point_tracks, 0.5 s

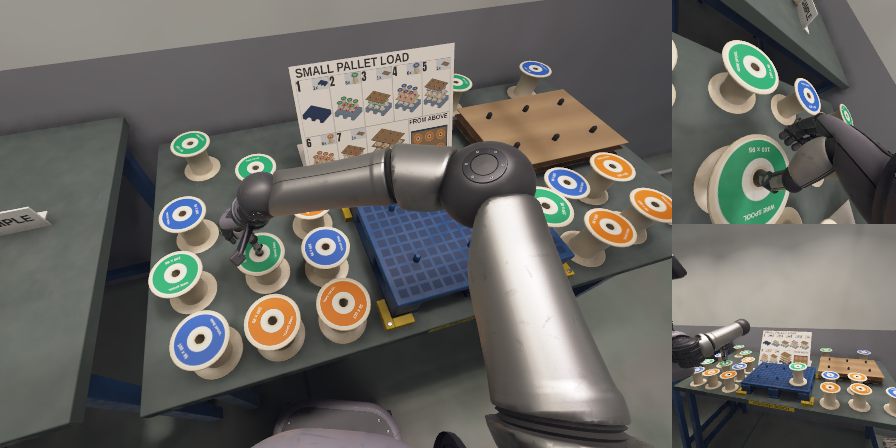R -182 40 617, 9 60 80, -87 -34 36, 51, tips 12 7 104, 17 71 105, 4 71 105, -10 72 103. Base. Camera 635, 0 -57 -82
0: (221.3, 204.6, 0.522)
1: (258.2, 249.5, 0.605)
2: (231.4, 236.7, 0.630)
3: (0.012, 0.007, 0.104)
4: (0.017, 0.071, 0.105)
5: (0.004, 0.071, 0.105)
6: (-0.010, 0.072, 0.103)
base: (0.000, 0.000, 0.000)

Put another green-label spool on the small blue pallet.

0: (224.3, 211.4, 0.536)
1: (260.0, 254.3, 0.619)
2: (233.7, 241.6, 0.644)
3: (0.012, 0.008, 0.104)
